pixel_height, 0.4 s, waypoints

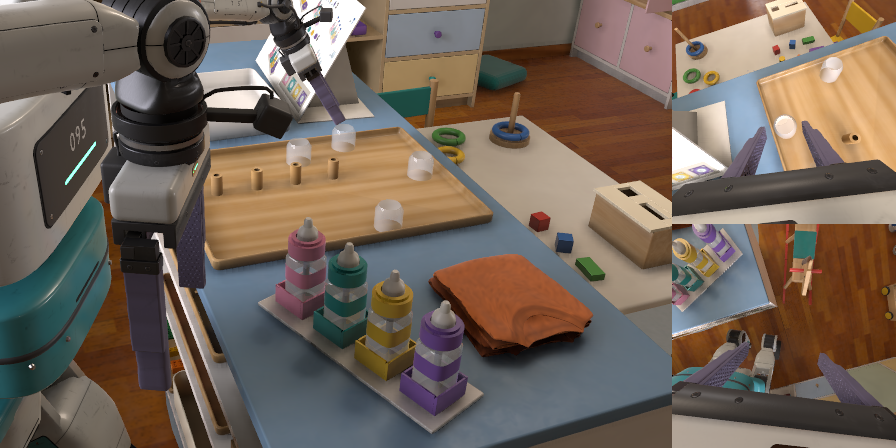R -119 437 546, 0 100 0, -6 0 -100, 128. L 32 667 1566, 51 86 9, 16 0 -99, 66. Base. Camera 760, 3 52 85, 100 -5 0

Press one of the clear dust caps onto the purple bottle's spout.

R174320323 L343126053500500500500 B500500500
